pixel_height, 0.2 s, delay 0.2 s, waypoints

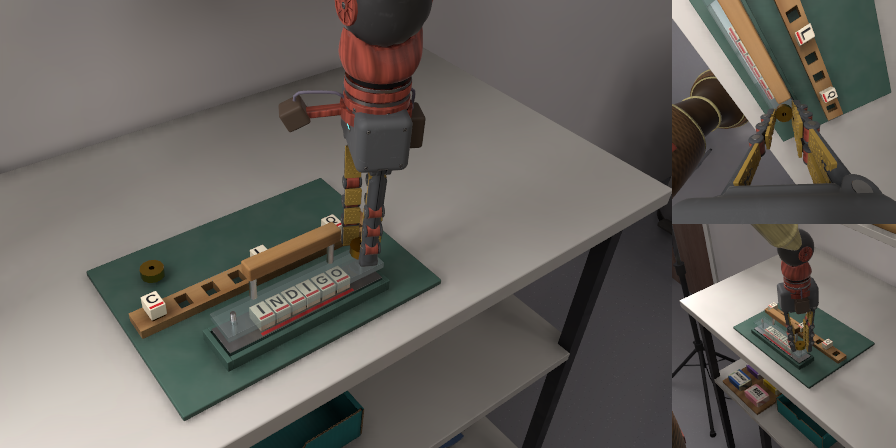R 50 519 604, 0 100 0, -17 0 98, 25. Camera 597, 2 64 77, 100 -3 0

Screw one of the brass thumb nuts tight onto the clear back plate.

R364239078500551500498
